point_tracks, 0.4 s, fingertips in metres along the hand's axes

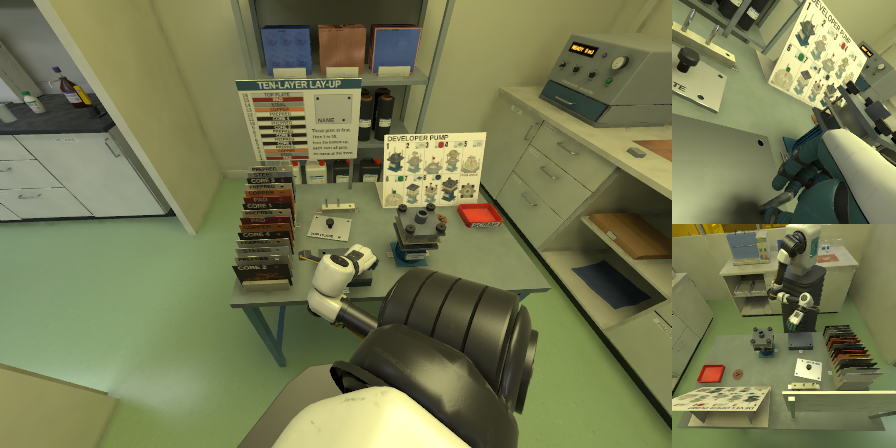R 68 135 728, 18 57 80, 49 -76 42, 16, tips 15 32 124, 21 63 125, 4 63 125, -13 63 122, -28 64 109. Base. Head -52 46. Camera 706, 0 -70 -72
0: (352.4, 248.4, 0.631)
1: (354.5, 272.3, 0.720)
2: (359.8, 262.5, 0.735)
3 thumb: (0.015, 0.032, 0.124)
4 index: (0.021, 0.063, 0.125)
5 middle: (0.004, 0.063, 0.125)
6 ring: (-0.013, 0.063, 0.122)
7 little: (-0.028, 0.064, 0.109)
base: (0.000, 0.000, 0.000)
head: (-0.902, 0.799)

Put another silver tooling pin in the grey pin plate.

0: (352.6, 247.7, 0.629)
1: (354.2, 272.6, 0.717)
2: (360.5, 261.0, 0.735)
3 thumb: (0.015, 0.028, 0.125)
4 index: (0.021, 0.065, 0.125)
5 middle: (0.005, 0.066, 0.125)
6 ring: (-0.013, 0.066, 0.122)
7 little: (-0.027, 0.067, 0.109)
